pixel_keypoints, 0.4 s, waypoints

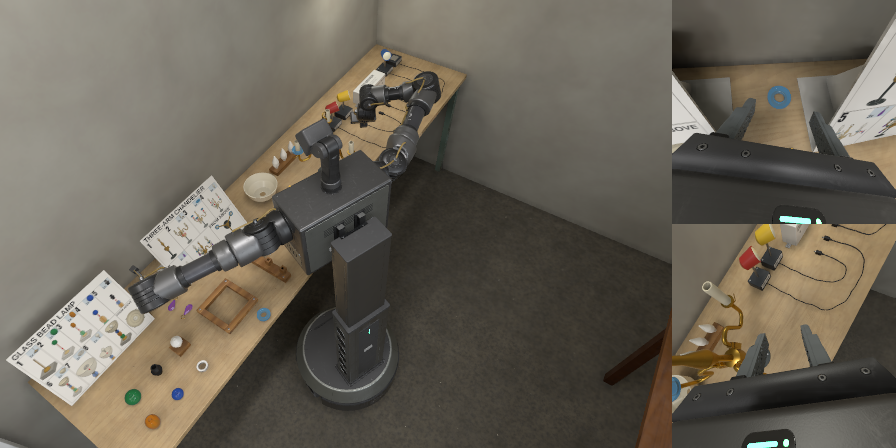R 114 -479 2118, -6 -5 100, 99 -11 5, 46. L -763 234 1880, -37 0 93, 80 -50 33, 76. Base. Camera 1752, -4 -59 -80

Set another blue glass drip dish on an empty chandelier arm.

R526338500 L318591567328578563307596564
